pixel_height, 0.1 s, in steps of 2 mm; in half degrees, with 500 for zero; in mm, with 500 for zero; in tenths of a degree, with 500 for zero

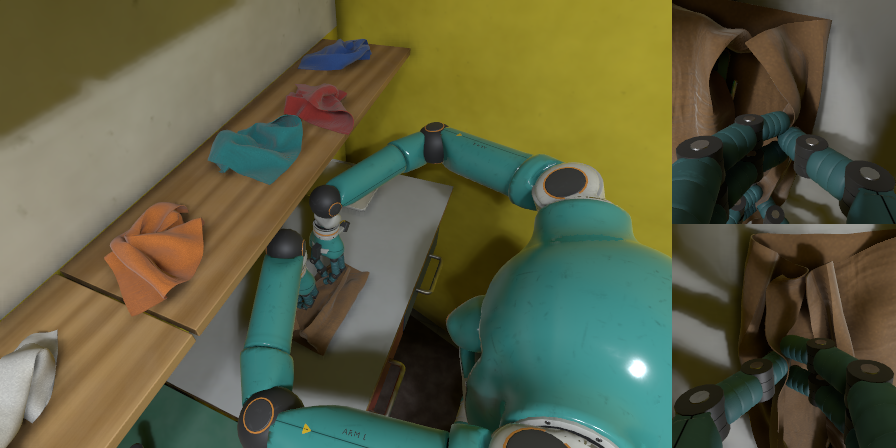R -83 807 614, -8 99 -8, 82 2 -57, 0, tips 0 -5 147, 12 6 148, -12 6 147. L -142 781 528, -4 98 18, -90 -11 41, 0, tips 0 5 146, 12 -4 147, -12 -4 148. Base. Camera 1659, -5 71 70, 100 7 0

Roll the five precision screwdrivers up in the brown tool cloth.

R324272429502497504500t500510496i500492496m500492497 L298298440502502504500t500491496i500507497m500508497 B500500500
